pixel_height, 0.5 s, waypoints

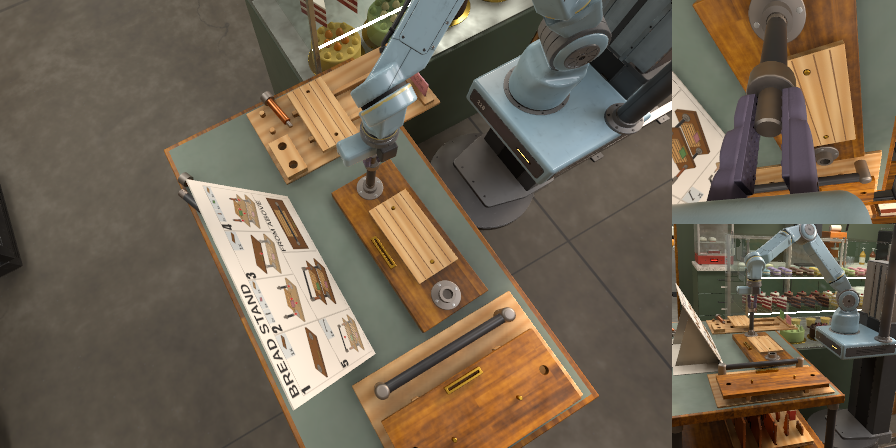R 48 678 368, 0 100 0, 90 0 43, 15. Base. Camera 853, -5 95 32, 100 5 0

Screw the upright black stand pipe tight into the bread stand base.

R375159175499623500485 B500500500
